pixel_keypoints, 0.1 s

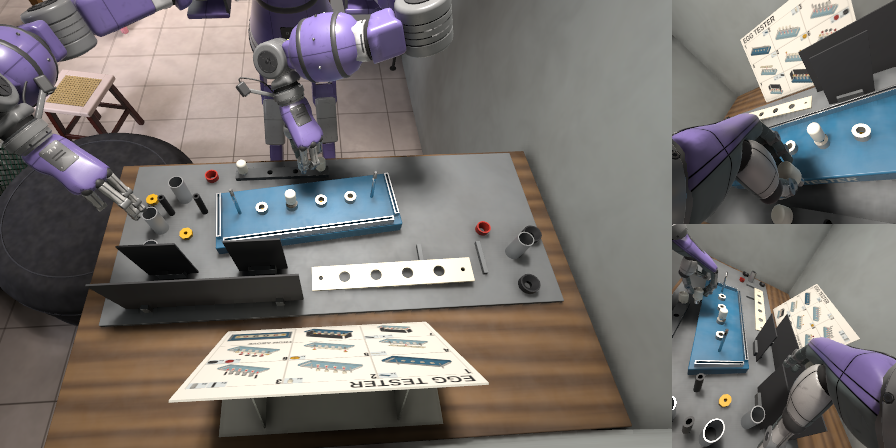R -404 -49 672, -1 49 87, 88 42 -23, 96, tips 15 -12 123, 23 106 124, 6 106 125, -10 40 66. L -77 -148 858, -1 50 87, -55 -73 41, 19, tips 15 -29 124, 23 -63 125, 6 -63 125, -10 -41 60. Base. Camera 797, 1 -49 -87

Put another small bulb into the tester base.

R238393499t500500500i500500500m500500500r500500500 L473362464473414465478424471t501495499i500502499m500502499r500500500 B500500500
